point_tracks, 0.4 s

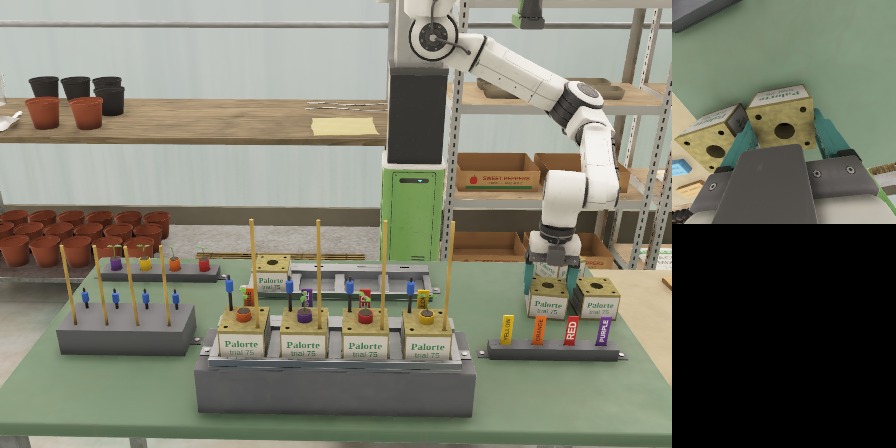R 446 137 1361, 0 91 41, -98 -8 17, 75. Base. Camera 738, 0 -91 -41
0: (554.5, 236.7, 1.311)
1: (570.0, 290.1, 1.353)
2: (523.4, 285.9, 1.369)
base: (0.000, 0.000, 0.000)

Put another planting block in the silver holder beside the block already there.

0: (553.5, 228.9, 1.305)
1: (568.1, 282.7, 1.347)
2: (523.3, 278.7, 1.362)
